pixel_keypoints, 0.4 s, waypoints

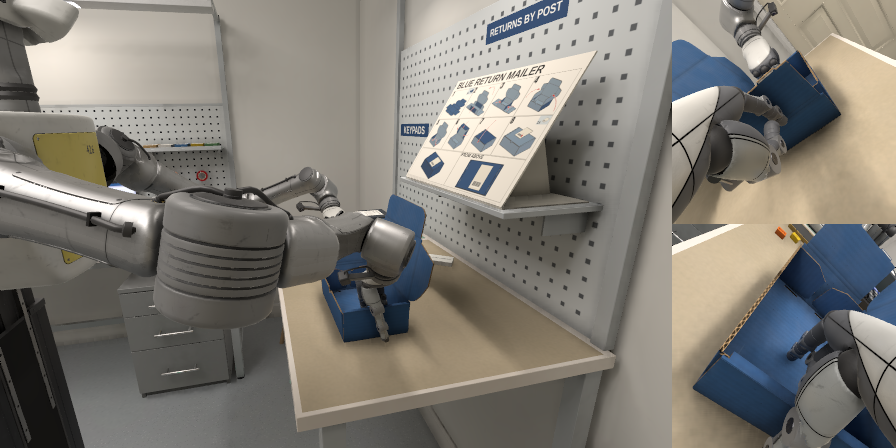R 79 210 740, 12 96 26, -21 -24 95, 67, tips 9 -6 134, 16 109 135, 7 47 80, -11 43 71. L 9 91 1000, 17 98 3, -28 2 96, 0, tips 27 -84 103, 31 -116 132, 5 -43 69, -11 -41 63. Base. Camera 425, -2 -96 -28

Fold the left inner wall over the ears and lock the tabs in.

R529577515541668512530644495t500502501i502488503m500500500r500500500 L496483501501543500503544500t500499499i500496498m500500500r500500500 B500500500
